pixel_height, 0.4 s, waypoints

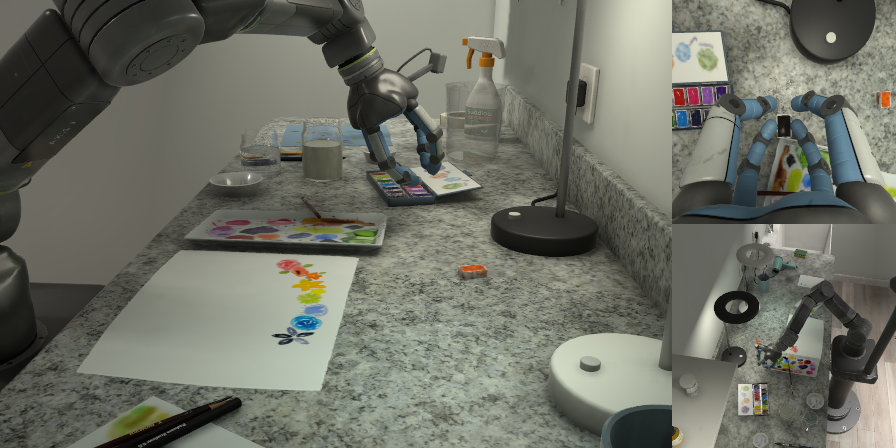R 115 239 941, 50 87 2, -53 32 -79, 29, tips 0 -22 146, 22 0 146, 0 22 146, -22 0 146. Camera 322, 0 32 95, 100 1 0

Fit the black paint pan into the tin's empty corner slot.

R407163067499495499497t500501500i500500500m499497499r503502499
